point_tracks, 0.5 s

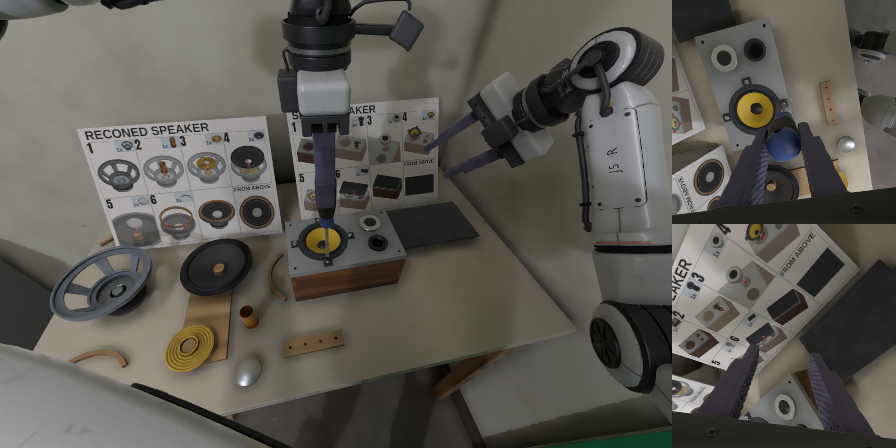R 214 -132 526, -37 17 91, 62 78 10, 57. L -16 -50 386, 0 70 72, 10 71 -69, 33. Base. Head 18 46. Camera 537, 0 -70 -72
0: (496.2, 127.7, 0.417)
1: (429.8, 142.5, 0.523)
2: (451.4, 173.0, 0.530)
10: (320.8, 107.1, 0.300)
11: (325.4, 200.7, 0.368)
12: (322.8, 178.5, 0.405)
base: (0.000, 0.000, 0.000)
head: (0.318, 0.801)

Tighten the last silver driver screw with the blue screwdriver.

0: (496.3, 127.8, 0.417)
1: (429.9, 142.6, 0.523)
2: (451.5, 173.0, 0.530)
10: (321.1, 107.1, 0.300)
11: (330.5, 190.8, 0.383)
12: (317.7, 187.3, 0.389)
head: (0.317, 0.801)
